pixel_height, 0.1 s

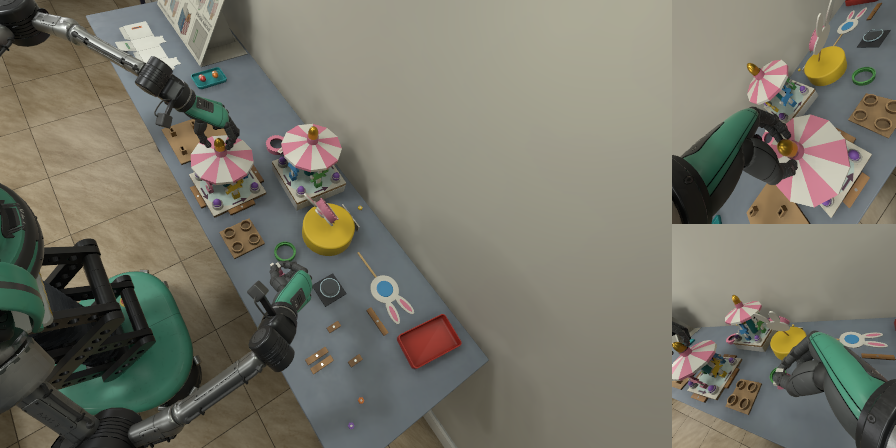R -28 762 318, -44 60 66, 83 1 55, 0, tips 15 39 124, 16 55 125, 6 45 62, -10 42 56, -22 42 51. L -211 761 657, -1 100 0, -99 -1 -16, 34, tips 15 -22 124, 24 -71 125, 7 -72 125, -10 -40 66, -22 -39 59. Base. Camera 950, 11 86 49, 99 -13 0

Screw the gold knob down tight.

R278266187t501512496i502490496r500500500l500500500 L218142190500447500501t500499500r500500500l500500500 B500500500
